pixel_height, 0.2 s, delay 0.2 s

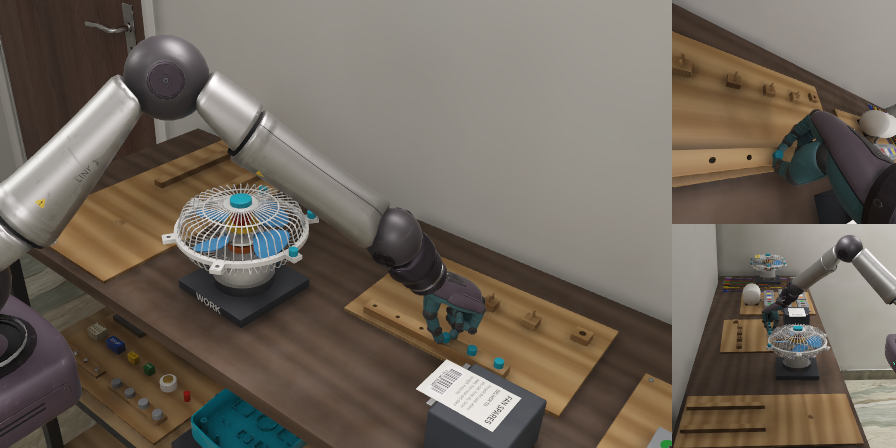R 192 715 864, 0 100 0, 94 0 35, 3, tips 15 34 124, 16 59 125, 6 44 66, -9 40 59, -21 40 54. Base. Camera 751, 2 52 86, 100 -3 0

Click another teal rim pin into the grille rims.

R439313072500505500497t501506498i501494498m500500500r499501499l500500500 B500500500
